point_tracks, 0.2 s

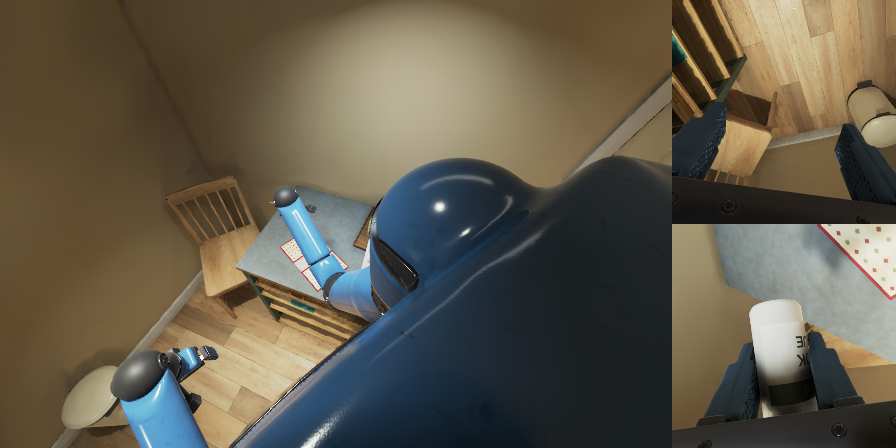R -190 -72 902, -17 3 99, -8 100 -4, 41. L -375 381 590, -12 51 85, -76 50 -41, 94. Base. Head -50 50. Camera 902, 0 -64 -77
0: (286.4, 201.4, 0.784)
1: (288.4, 197.6, 0.903)
2: (287.1, 212.7, 0.901)
10: (169.8, 370.0, 0.488)
11: (169.9, 384.9, 0.567)
12: (214.2, 351.9, 0.614)
base: (0.000, 0.000, 0.000)
head: (-0.873, 0.879)

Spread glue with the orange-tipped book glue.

0: (285.3, 206.3, 0.789)
1: (288.9, 201.7, 0.908)
2: (289.7, 214.9, 0.909)
10: (169.8, 370.2, 0.488)
11: (169.8, 385.0, 0.567)
12: (214.2, 351.9, 0.613)
